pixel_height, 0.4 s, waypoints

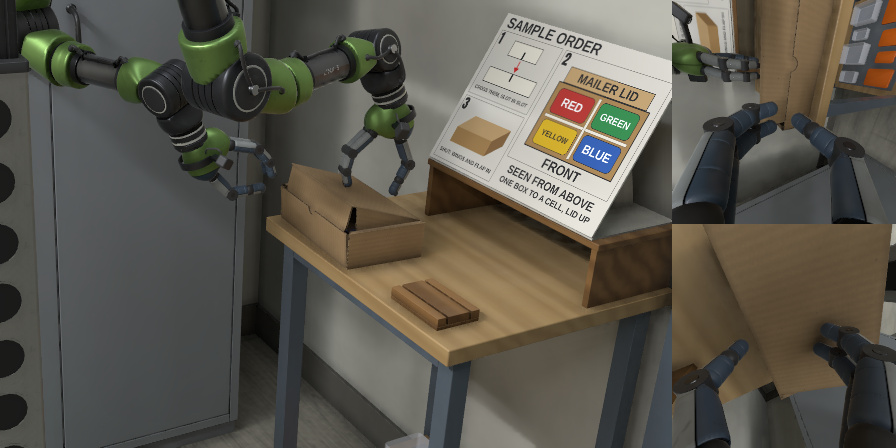R 104 611 1706, -22 97 -13, -92 -25 -31, 75, tips 0 -49 146, 12 47 147, -12 40 147. L -87 597 1651, 79 46 39, -40 89 -24, 15, tips 0 17 146, 12 -15 146, -12 -15 147. Base. Camera 706, 3 38 93, 100 -7 0

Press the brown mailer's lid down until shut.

R367187082491502513482t500500500i500492502m500493501 L292204074499500502499t500500500i500500500m500499501 B500500500
